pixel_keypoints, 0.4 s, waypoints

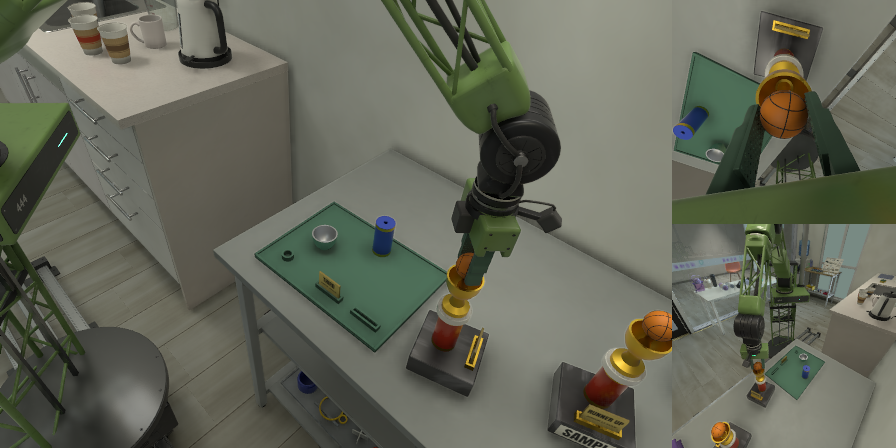R 207 72 705, -4 74 68, 1 68 -74, 41. Base. Camera 766, 4 -74 -67

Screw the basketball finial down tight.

R651482501622542508639596493 B500500500
